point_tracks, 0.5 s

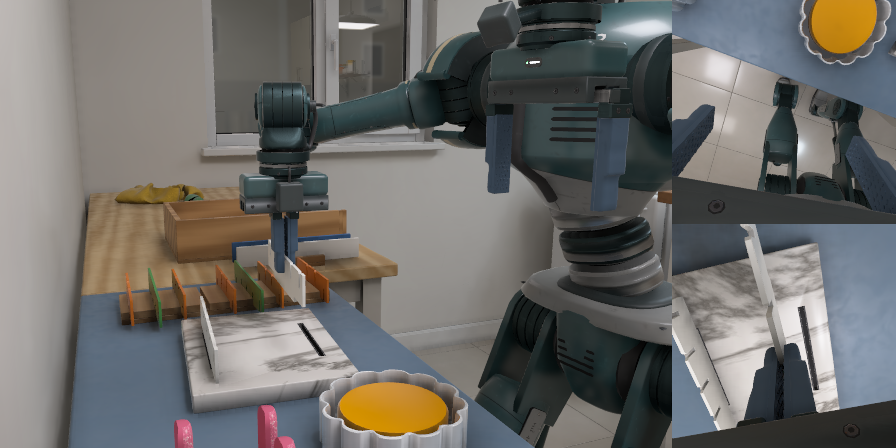R -70 52 843, 0 98 19, 95 -6 30, 3. L 186 -32 550, 0 98 19, -47 -16 87, 110. Base. Camera 324, 0 -98 -19
0: (282.4, 173.3, 0.819)
1: (275.4, 262.1, 0.839)
2: (292.1, 260.8, 0.846)
10: (554.2, 46.0, 0.527)
11: (494.5, 179.0, 0.606)
12: (608.3, 195.6, 0.493)
base: (0.000, 0.000, 0.000)

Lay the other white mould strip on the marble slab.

0: (307.6, 181.9, 0.784)
1: (300.5, 274.3, 0.804)
2: (315.6, 273.2, 0.810)
10: (554.1, 46.2, 0.527)
11: (494.4, 179.1, 0.606)
12: (608.2, 195.8, 0.493)
